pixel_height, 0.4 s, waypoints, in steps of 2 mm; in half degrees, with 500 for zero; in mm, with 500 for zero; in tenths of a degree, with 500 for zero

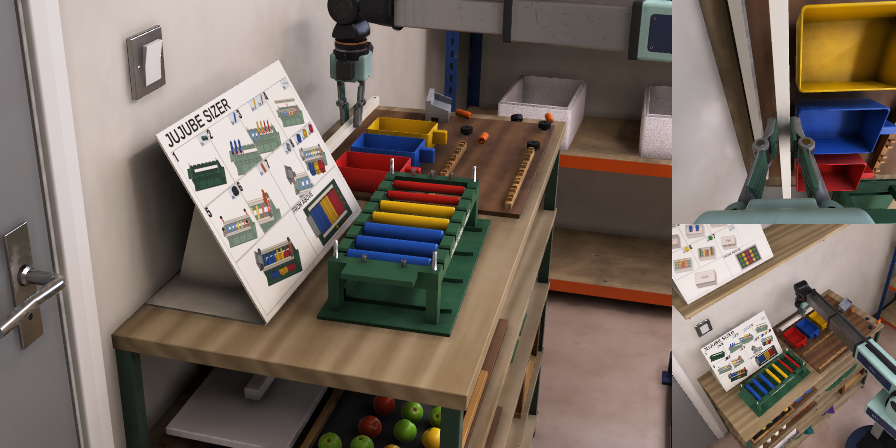R 24 589 1844, 0 100 0, 95 0 -31, 14. Base. Camera 1526, 0 41 91, 100 1 0

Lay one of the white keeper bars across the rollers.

R377104491500500500486 B500500500
